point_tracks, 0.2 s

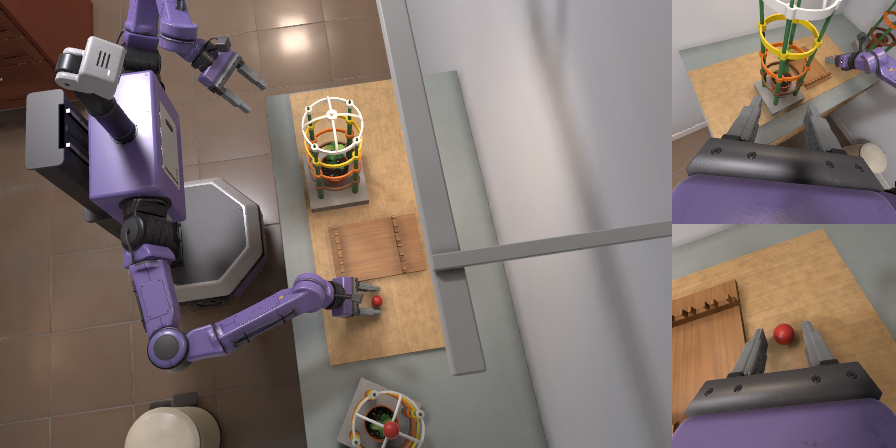R 98 197 1444, 78 17 60, 2 96 -29, 50. L -194 -301 1322, 72 54 44, -48 84 -25, 60. Base. Camera 1477, -2 -30 -95
0: (336.8, 295.3, 1.372)
1: (372.6, 286.2, 1.455)
2: (373.6, 313.4, 1.434)
10: (210.6, 61.5, 1.269)
11: (243.5, 108.8, 1.312)
12: (261.1, 82.0, 1.332)
base: (0.000, 0.000, 0.000)

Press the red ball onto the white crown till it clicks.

0: (340.5, 295.7, 1.380)
1: (376.1, 286.5, 1.462)
2: (377.1, 313.6, 1.441)
10: (210.4, 61.4, 1.269)
11: (243.3, 108.8, 1.312)
12: (260.9, 81.9, 1.331)
